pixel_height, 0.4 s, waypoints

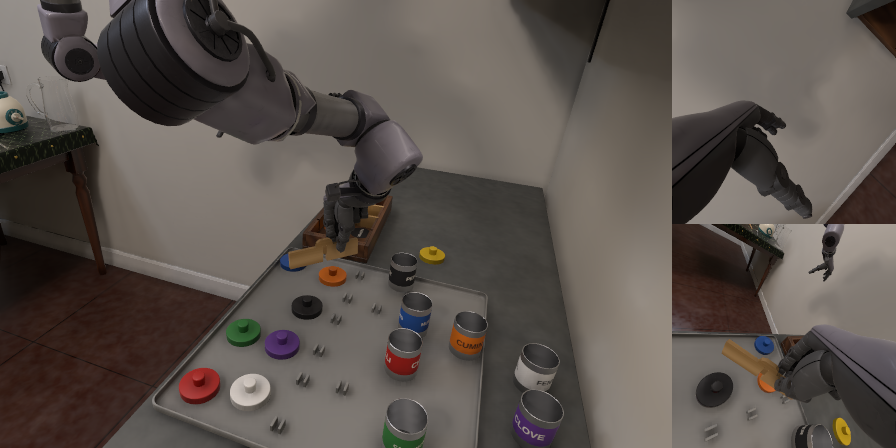R 24 388 655, 0 100 0, -44 0 90, 0, tips 14 41 124, 21 56 126, 5 55 125, -12 43 55, -28 40 51. L -298 372 1299, -31 89 33, -50 14 -85, 96, tips 15 12 123, 26 -105 124, 5 -106 125, -16 -106 122, -40 -102 103. Base. Camera 503, 2 47 88, 100 -5 0

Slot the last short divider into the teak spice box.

R352213104500557499501t508539477i498476488m500482489r500500500l500499501 L232126131500500500500 B500500500
